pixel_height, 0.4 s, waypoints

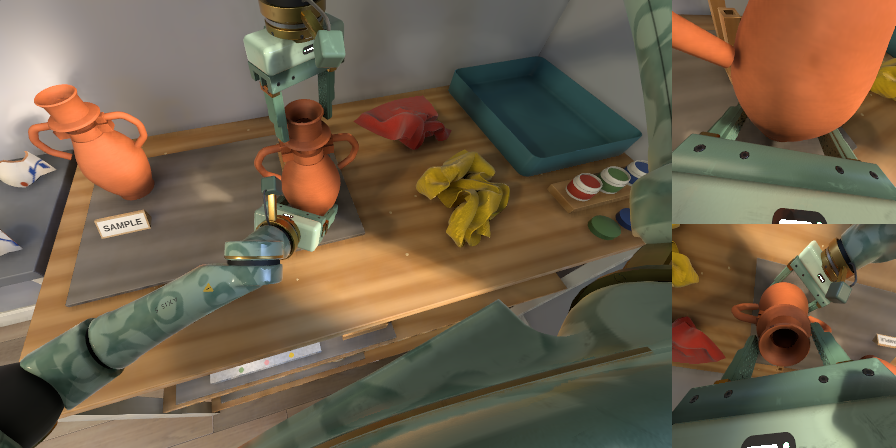R -46 266 357, -1 100 0, -75 -1 -66, 70. L -51 456 346, 30 47 83, 94 0 -34, 86. Base. Camera 490, 0 84 55, 100 0 0

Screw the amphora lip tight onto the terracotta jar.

R303119225500498500479 L310203035500500500490 B500500500
